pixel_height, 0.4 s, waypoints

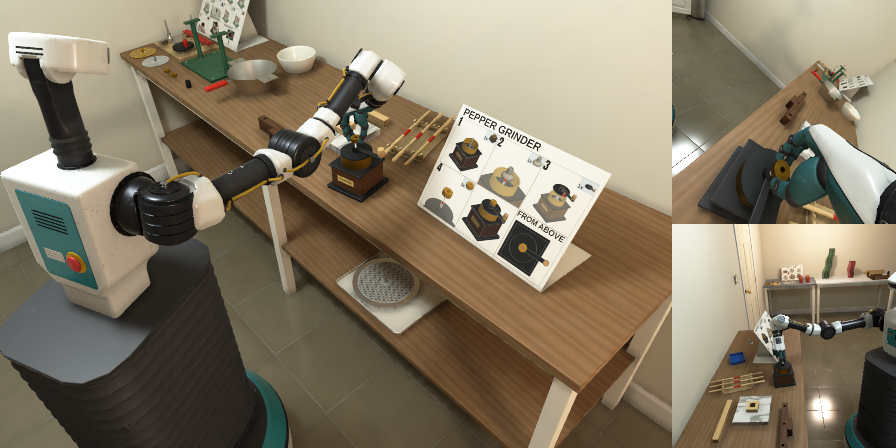R 3 744 1243, 0 100 0, -73 0 68, 21, tips 16 28 124, 24 64 125, 6 65 125, -10 43 56, -22 41 51. Base. Camera 909, -5 65 76, 100 7 0

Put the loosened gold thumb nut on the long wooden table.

R353128190500502500485t501518495i499492498m500492497r500500500l501499501 B500500500
